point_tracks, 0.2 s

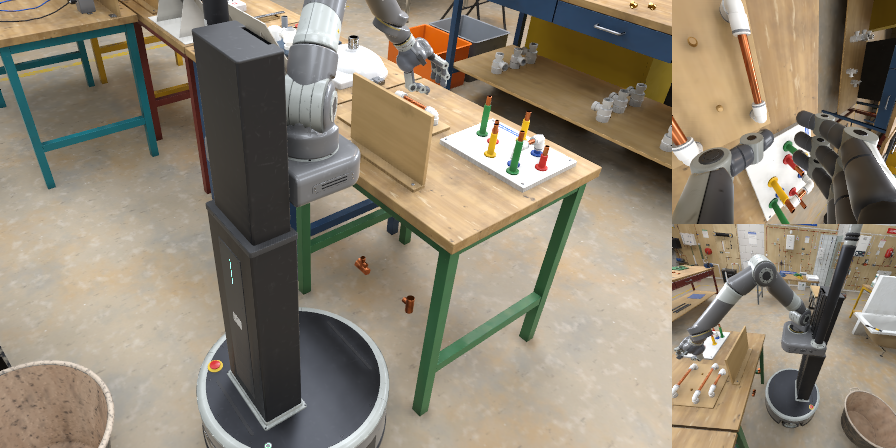R 308 -456 1852, 54 50 68, 74 -66 -11, 27, tips 0 -26 175, 30 24 178, 0 24 178, -30 24 178. Base. Camera 936, 2 -79 -62
0: (413.7, 56.3, 1.770)
1: (424.8, 87.0, 1.855)
2: (435.8, 77.0, 1.850)
3: (0.000, -0.026, 0.175)
4: (0.030, 0.024, 0.178)
5: (0.000, 0.024, 0.178)
6: (-0.030, 0.024, 0.178)
base: (0.000, 0.000, 0.000)

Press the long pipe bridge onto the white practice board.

0: (405.8, 59.5, 1.793)
1: (415.4, 88.9, 1.883)
2: (425.4, 78.6, 1.882)
